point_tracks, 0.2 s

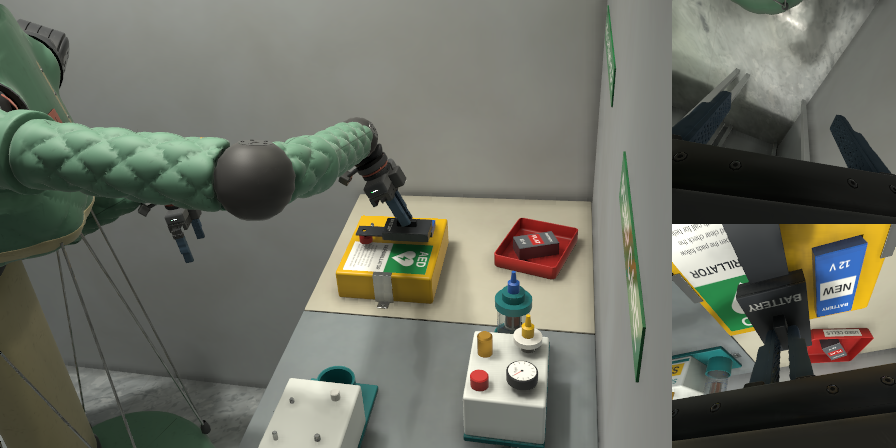R 150 -13 1575, 51 79 34, 27 -53 81, 11. L -360 55 1851, 25 86 45, 7 -48 88, 110. Camera 1774, -12 -85 -52
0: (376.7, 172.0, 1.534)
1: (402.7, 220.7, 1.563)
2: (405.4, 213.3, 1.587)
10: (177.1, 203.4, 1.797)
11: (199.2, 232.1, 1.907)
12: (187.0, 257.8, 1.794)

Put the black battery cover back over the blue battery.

0: (381.3, 161.9, 1.575)
1: (407.2, 208.3, 1.608)
2: (408.9, 203.6, 1.624)
10: (177.3, 203.4, 1.797)
11: (199.4, 232.1, 1.908)
12: (187.2, 257.7, 1.794)
